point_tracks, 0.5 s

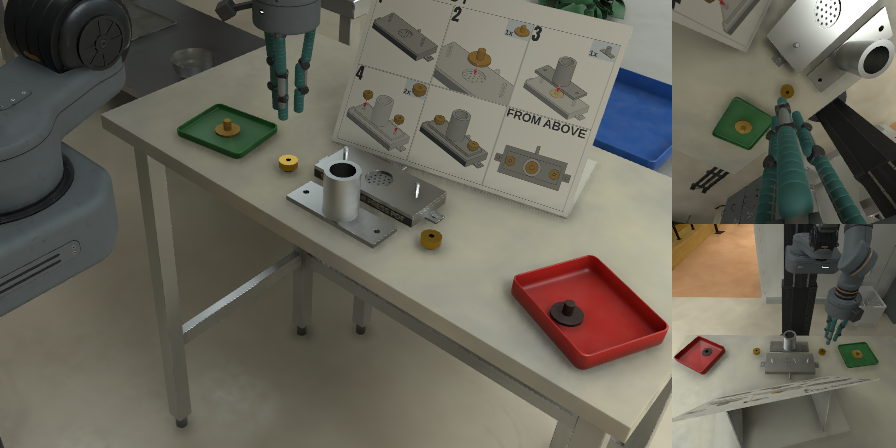R -79 -188 1241, -4 80 60, 75 42 -51, 24. Base. Camera 722, 4 -79 -61
0: (285.4, 32.9, 1.168)
1: (275.4, 99.6, 1.252)
2: (295.6, 109.2, 1.229)
base: (0.000, 0.000, 0.000)

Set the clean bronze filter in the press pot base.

0: (230.3, 18.8, 1.240)
1: (224.1, 82.6, 1.324)
2: (242.3, 91.5, 1.302)
